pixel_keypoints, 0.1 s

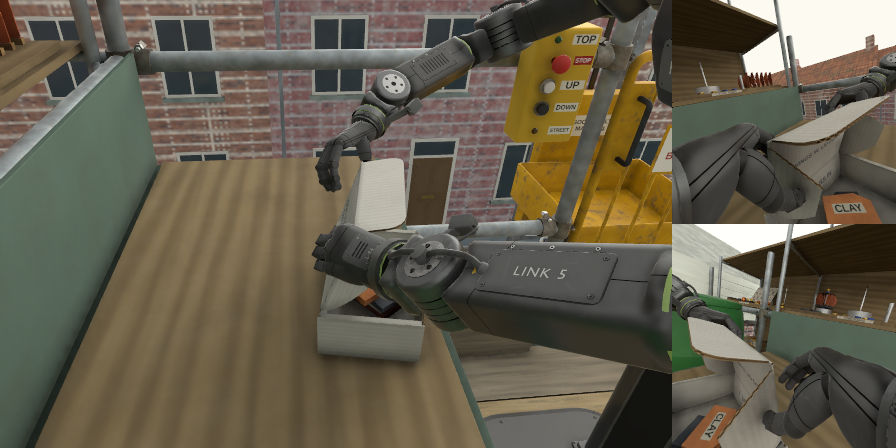R 22 -64 781, 1 99 -10, -84 -4 -54, 37, tips 14 15 104, 17 65 105, 3 64 105, -11 65 102, -23 67 91. L 25 44 621, 1 28 96, 85 51 -16, 39, tips 13 -14 105, 17 -66 106, 3 -65 105, -11 -65 102, -23 -67 92. Base. Camera 559, 1 -83 -56

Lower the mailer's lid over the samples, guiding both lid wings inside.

R529350516532458512509448511t502502500i500500500r500500500 L549536511543583514511543504t502498500i500501500r500501500l500500500
